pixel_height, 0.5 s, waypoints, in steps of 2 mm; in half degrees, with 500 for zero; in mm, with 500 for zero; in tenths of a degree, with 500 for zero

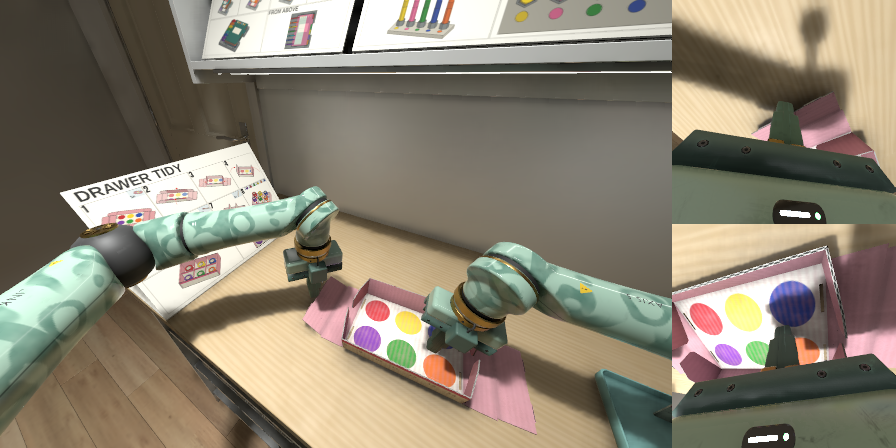R 187 424 229, -19 98 10, 88 21 -42, 0. L -50 406 341, -4 100 3, 94 3 34, 0. Base. Camera 1239, 0 55 83, 100 0 0

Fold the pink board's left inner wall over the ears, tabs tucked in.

R432345403500500500501 L320288424489501478501 B500500500
